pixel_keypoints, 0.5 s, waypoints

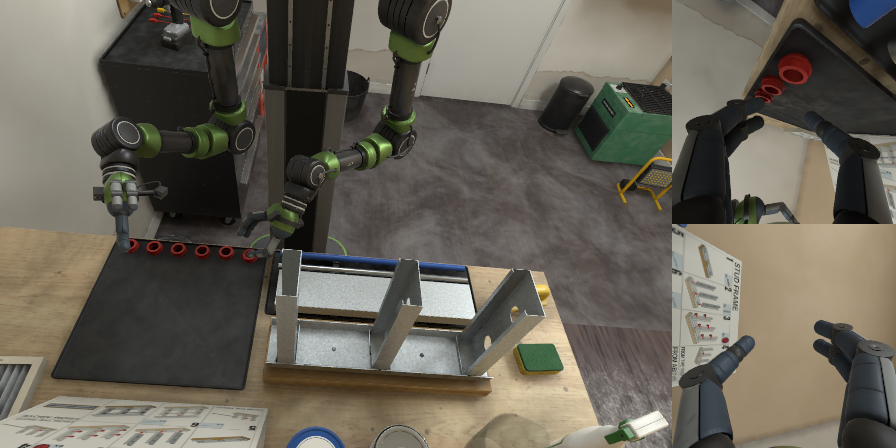R -369 2 698, 45 52 -72, 25 -85 -46, 65, tips 0 -42 146, 12 41 147, -12 41 147. L -221 47 1013, -79 51 35, 36 84 -42, 43, tips 0 31 145, 12 -30 147, -12 -30 147. Base. Camera 1801, 10 -64 -76

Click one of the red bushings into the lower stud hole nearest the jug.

R285453501289532502290466499t500500500i500501500m500500500 L447507536417559533409525536t500500500i500500500m500500500
